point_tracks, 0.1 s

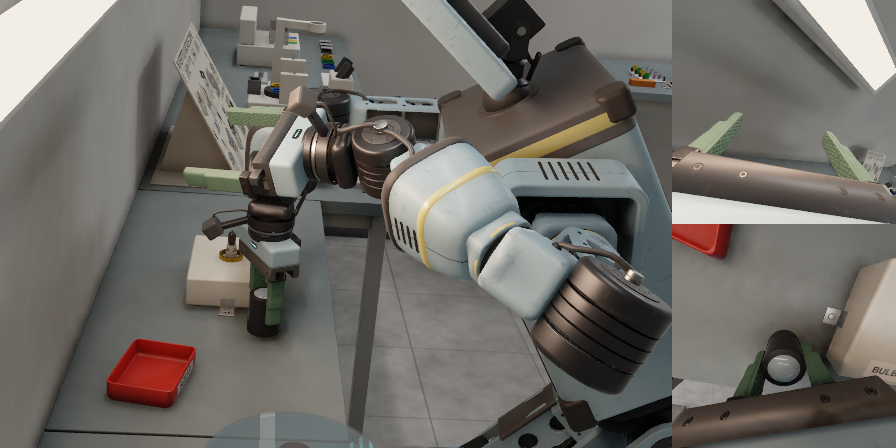R -106 125 1388, -9 92 38, -48 -38 79, 46. L -139 -92 1091, -93 -9 35, 32 -65 69, 110. Camera 698, 9 -92 -38
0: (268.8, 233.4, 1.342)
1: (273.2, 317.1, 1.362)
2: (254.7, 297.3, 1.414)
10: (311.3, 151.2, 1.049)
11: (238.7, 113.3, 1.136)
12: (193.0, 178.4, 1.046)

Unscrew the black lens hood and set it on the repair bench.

0: (268.5, 239.1, 1.345)
1: (270.2, 319.8, 1.372)
2: (257.0, 305.2, 1.410)
10: (311.6, 151.3, 1.049)
11: (239.0, 113.3, 1.136)
12: (193.3, 178.5, 1.046)
